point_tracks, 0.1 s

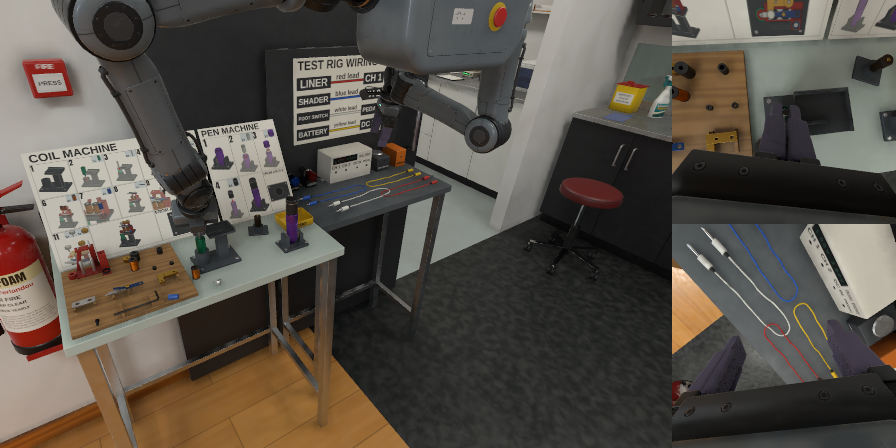R 146 -302 1343, -21 77 60, -17 -63 76, 94. L -343 12 973, -23 42 88, 94 -14 32, 7. Base. Camera 1523, 5 -86 -51
0: (387.8, 101.6, 1.271)
1: (381.9, 142.9, 1.299)
2: (373.6, 127.7, 1.386)
10: (193.4, 205.8, 0.868)
11: (203.1, 227.2, 0.977)
12: (191.8, 228.7, 0.969)
base: (0.000, 0.000, 0.000)

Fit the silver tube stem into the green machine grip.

0: (387.8, 101.5, 1.271)
1: (381.8, 142.8, 1.299)
2: (373.5, 127.6, 1.386)
10: (193.8, 207.8, 0.871)
11: (201.9, 229.1, 0.979)
12: (193.5, 230.2, 0.973)
